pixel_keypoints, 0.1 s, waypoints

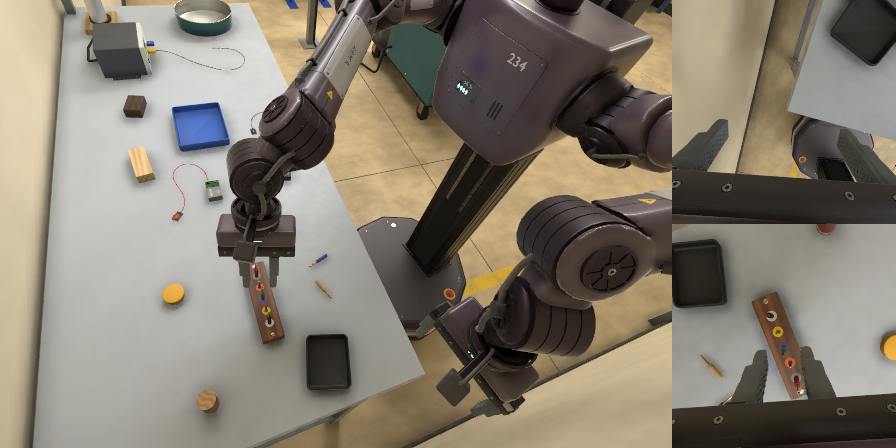R -127 91 581, -10 77 63, -99 -2 -15, 32. L 164 204 494, -13 57 81, -53 -74 43, 110. Camera 637, 13 -57 -81

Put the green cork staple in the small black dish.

R424512539440590533410590533 L655675500584653500645777500
